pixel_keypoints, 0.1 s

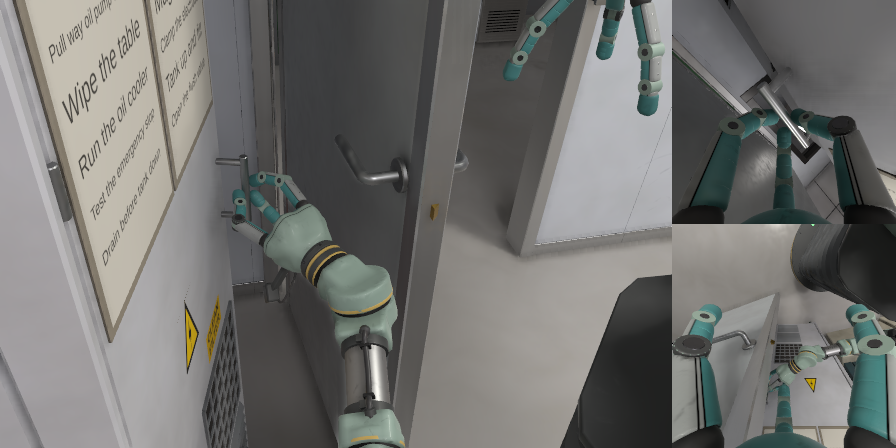R 276 -167 692, -2 80 60, -53 50 -68, 142, tips 0 -82 147, 71 41 147, -71 41 147. L -119 -44 894, -64 -58 50, -76 38 -53, 16, tips 0 18 147, 13 -8 147, -14 -8 147. Camera 1484, 3 -80 -60

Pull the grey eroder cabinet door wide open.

R780119499766238500728312500 L467528500406458501425447499t500501500i502500500m505503500
